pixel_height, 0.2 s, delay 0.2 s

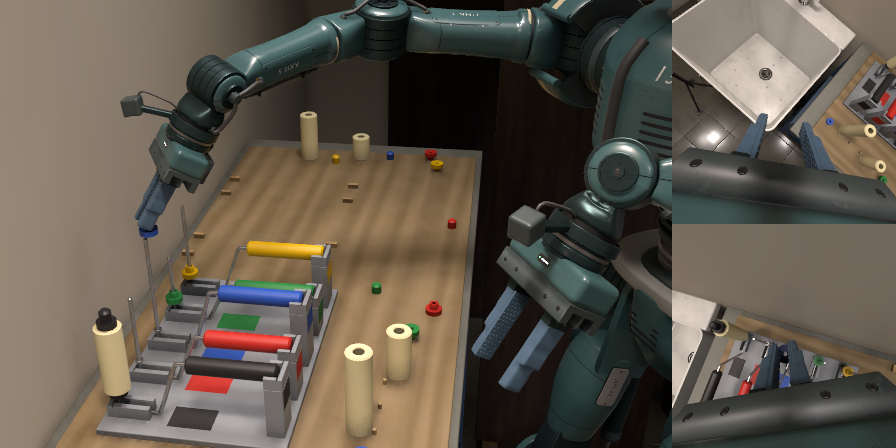R -272 574 1092, -51 84 -18, -34 0 94, 13. L 145 524 690, -51 84 -19, -34 1 94, 44. Base. Camera 807, -1 48 88, 100 2 0

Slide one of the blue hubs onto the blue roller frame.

R141221226500500500487 L499360283 B500500500
